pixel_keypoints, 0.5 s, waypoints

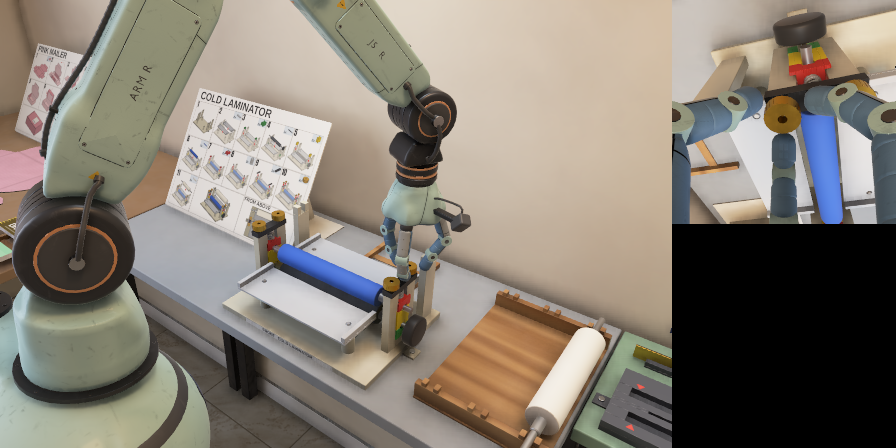R 116 64 881, 0 87 50, -99 8 -14, 33, tips 0 -25 146, 21 12 146, -21 12 146. Base. Camera 644, 0 -87 -49

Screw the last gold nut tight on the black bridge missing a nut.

R577457501583556498561558503t500508500i493496500m507496500 B500500500
